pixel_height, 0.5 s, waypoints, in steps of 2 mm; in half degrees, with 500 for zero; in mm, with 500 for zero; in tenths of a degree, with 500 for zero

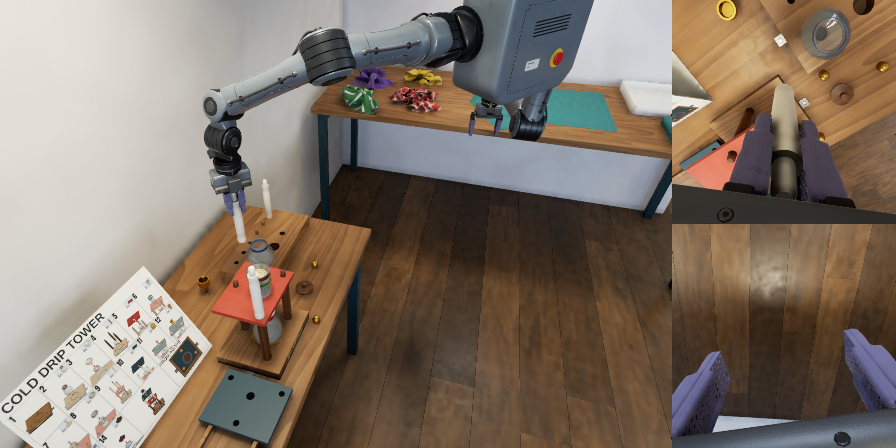R 611 853 1687, 0 100 0, -100 0 4, 94. L -275 697 949, 0 100 0, 89 0 45, 22. Base. Camera 1763, -1 62 78, 100 1 0

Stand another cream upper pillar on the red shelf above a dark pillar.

R482131455 L227234537500500500489
